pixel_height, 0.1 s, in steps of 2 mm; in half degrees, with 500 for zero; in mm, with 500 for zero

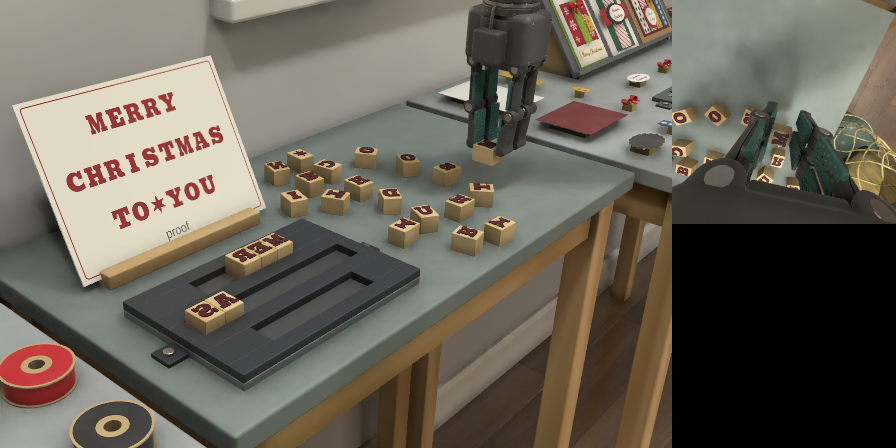R 200 361 967, 0 100 0, 75 0 -67, 27. Camera 1195, 1 45 89, 100 -2 0

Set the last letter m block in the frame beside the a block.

R469144417500500500473
